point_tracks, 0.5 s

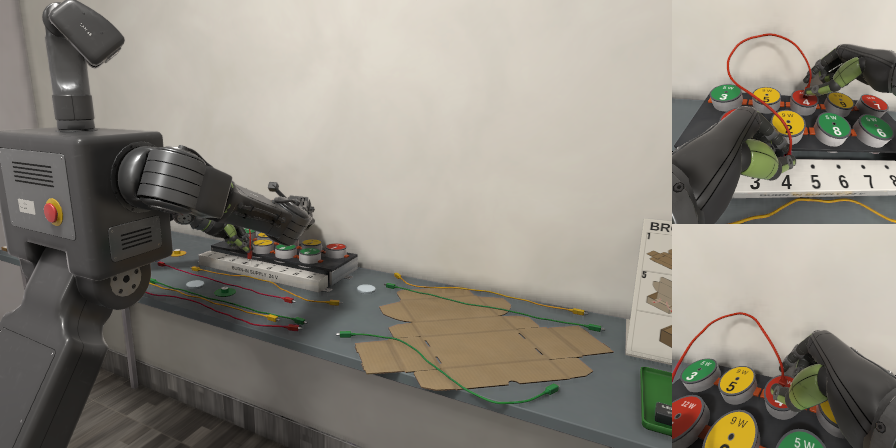R -155 11 1594, -47 58 67, 51 -44 74, 9, tips 15 30 124, 15 64 125, 7 44 74, -10 40 66, -21 39 59. L -269 71 1515, 66 75 3, -25 26 -93, 0, tips 15 -37 125, 16 -55 126, 7 -43 74, -10 -40 66, -21 -40 59. Base. Camera 1339, 0 -97 -26
0: (302.8, 204.0, 1.514)
1: (284.3, 228.4, 1.583)
2: (289.6, 224.4, 1.605)
3: (0.015, 0.030, 0.124)
4: (0.015, 0.064, 0.125)
5: (0.007, 0.044, 0.074)
6: (-0.010, 0.040, 0.066)
7: (-0.021, 0.039, 0.059)
10: (221.3, 216.8, 1.511)
11: (245.9, 247.3, 1.506)
12: (248.6, 245.3, 1.524)
13: (0.015, -0.037, 0.125)
14: (0.016, -0.055, 0.126)
15: (0.007, -0.043, 0.074)
16: (-0.010, -0.040, 0.066)
17: (-0.021, -0.040, 0.059)
base: (0.000, 0.000, 0.000)

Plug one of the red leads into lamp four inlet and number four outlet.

0: (302.7, 203.9, 1.513)
1: (284.1, 228.4, 1.582)
2: (289.5, 224.3, 1.604)
3: (0.015, 0.029, 0.124)
5: (0.006, 0.044, 0.074)
6: (-0.010, 0.040, 0.065)
10: (220.0, 221.8, 1.510)
11: (244.3, 252.6, 1.505)
12: (247.5, 250.1, 1.523)
13: (0.017, -0.057, 0.118)
14: (0.020, -0.036, 0.119)
15: (0.007, -0.043, 0.069)
16: (-0.010, -0.040, 0.061)
17: (-0.020, -0.040, 0.055)
